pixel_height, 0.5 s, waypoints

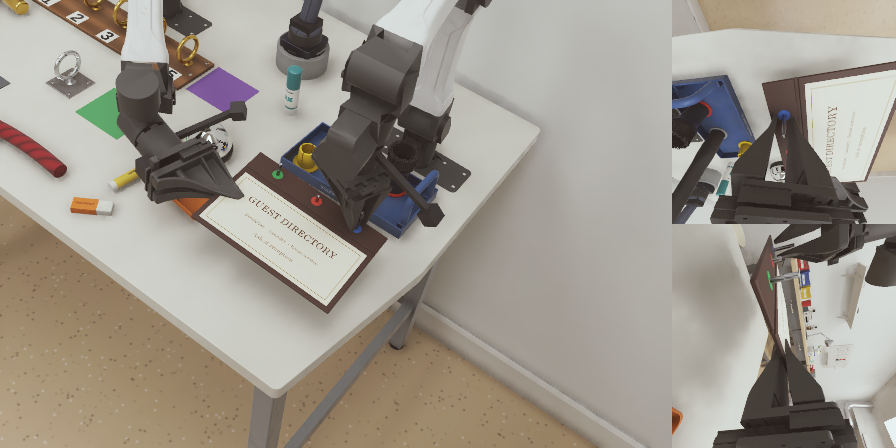R -37 776 707, 66 13 -74, 9 -99 -9, 4. L 137 776 677, -10 99 9, -80 -2 -60, 18. Camera 884, 10 75 65, 99 -13 0

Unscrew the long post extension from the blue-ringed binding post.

R235194106500500500496 L357221112499501502501
